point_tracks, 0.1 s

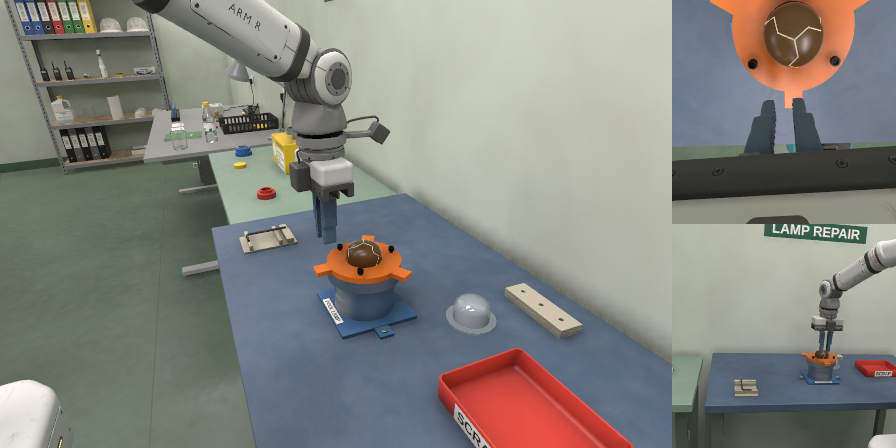R -16 12 611, 4 90 43, 40 38 -83, 16. Camera 419, -4 -90 -42
0: (320.9, 154.6, 0.560)
1: (320.6, 226.6, 0.626)
2: (329.3, 235.8, 0.596)

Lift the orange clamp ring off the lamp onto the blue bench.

0: (314.8, 158.0, 0.546)
1: (315.8, 231.1, 0.613)
2: (323.1, 241.0, 0.583)
